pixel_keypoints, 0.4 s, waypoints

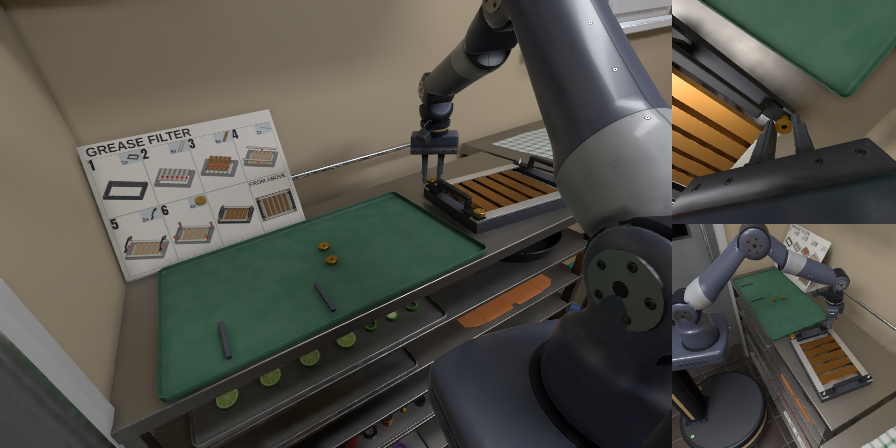R 254 -122 834, 10 85 52, -96 -5 28, 24. Base. Camera 417, -10 -85 -52

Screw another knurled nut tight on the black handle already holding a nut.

R597364500601433500588430502 B500500500
